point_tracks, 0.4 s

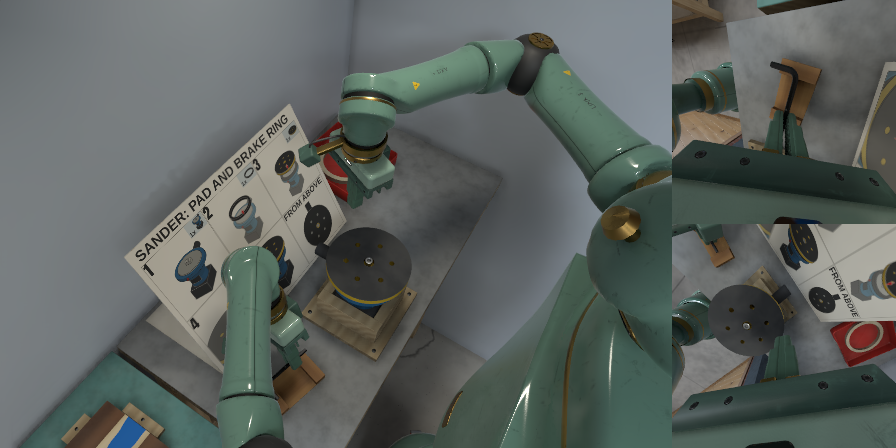R 32 -42 871, -6 59 81, -54 -70 47, 0. L -76 234 896, 26 78 58, -66 -30 69, 5. Base. Camera 1810, 6 -59 -81
0: (361.1, 148.1, 0.774)
1: (357.5, 202.3, 0.866)
2: (350.8, 194.3, 0.875)
10: (268.4, 311.3, 0.827)
11: (287.0, 354.8, 0.905)
12: (295.8, 361.8, 0.888)
base: (0.000, 0.000, 0.000)

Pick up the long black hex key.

0: (361.1, 148.1, 0.773)
1: (357.6, 202.3, 0.866)
2: (350.9, 194.3, 0.875)
10: (268.5, 307.8, 0.814)
11: (288.9, 351.5, 0.892)
12: (295.9, 357.4, 0.878)
